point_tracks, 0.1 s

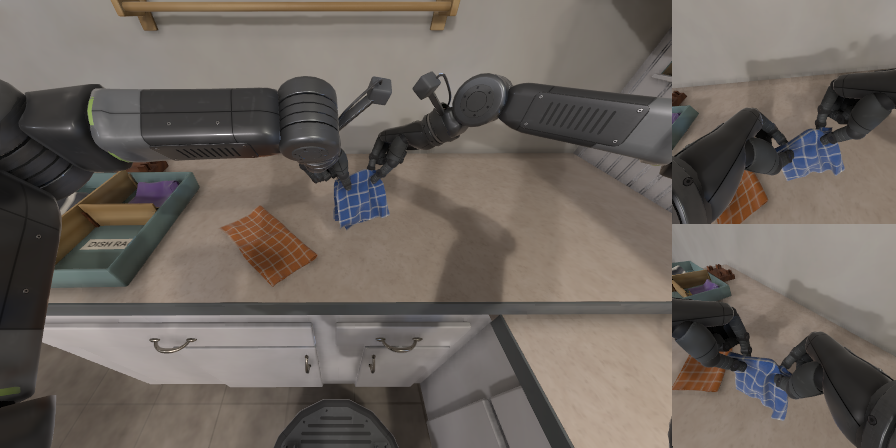R 83 -106 491, -44 77 47, -40 -63 66, 0, tips 16 40 124, 16 55 125, 7 45 62, -10 43 56, -22 42 50. L 19 -85 469, 40 53 74, 39 63 -67, 0, tips 17 -40 124, 16 -56 125, 7 -45 63, -10 -43 56, -22 -42 51. Base. Head 0 42. Camera 436, 0 -72 -69
0: (405.0, 121.3, 0.435)
1: (375.2, 177.1, 0.485)
2: (370.5, 172.6, 0.498)
3: (0.016, 0.040, 0.124)
4: (0.016, 0.055, 0.125)
5: (0.007, 0.045, 0.062)
6: (-0.010, 0.043, 0.056)
7: (-0.022, 0.042, 0.050)
10: (317.5, 135.3, 0.380)
11: (345.9, 185.0, 0.463)
12: (341.9, 180.1, 0.476)
13: (0.017, -0.040, 0.124)
14: (0.016, -0.056, 0.125)
15: (0.007, -0.045, 0.063)
16: (-0.010, -0.043, 0.056)
17: (-0.022, -0.042, 0.051)
base: (0.000, 0.000, 0.000)
head: (0.001, 0.733)

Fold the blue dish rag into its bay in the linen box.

0: (402.4, 117.9, 0.424)
1: (370.4, 174.1, 0.477)
2: (366.7, 169.4, 0.491)
3: (0.016, 0.048, 0.121)
4: (0.017, 0.049, 0.122)
6: (-0.011, 0.042, 0.057)
7: (-0.022, 0.042, 0.051)
10: (308.2, 128.3, 0.382)
11: (338.8, 180.4, 0.461)
12: (335.9, 175.4, 0.475)
13: (0.016, -0.046, 0.121)
14: (0.018, -0.048, 0.122)
